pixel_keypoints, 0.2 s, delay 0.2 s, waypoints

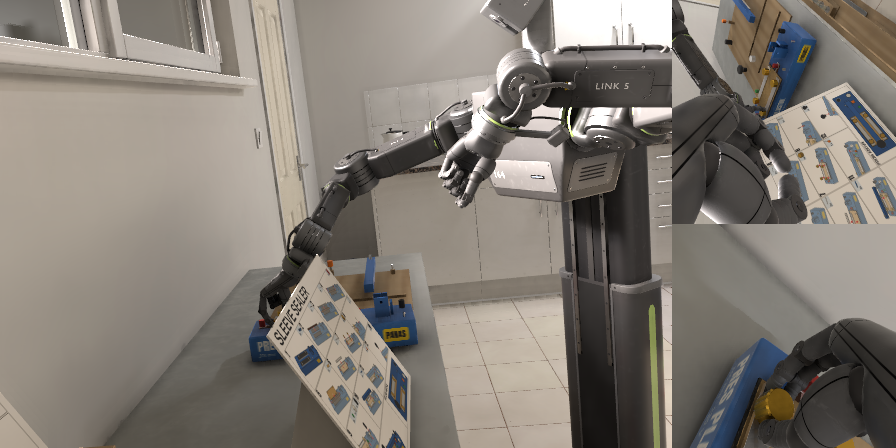R -128 215 1407, 12 98 18, -98 9 17, 18, tips 10 22 104, 20 53 105, 5 54 105, -8 35 48, -18 35 43. L 181 -25 930, -42 91 -6, 6 -4 -100, 0, tips 15 -31 91, 16 -48 92, 6 -37 62, -8 -34 56, -18 -33 50. Base. Camera 535, -13 -98 -18

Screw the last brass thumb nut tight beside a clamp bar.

R435566500450639513434648489t500498499i500505500m500504500r501500501l501499501 L654364502623472501620474501t500500500i500500500m500501500r500500500l500500500 B500500501
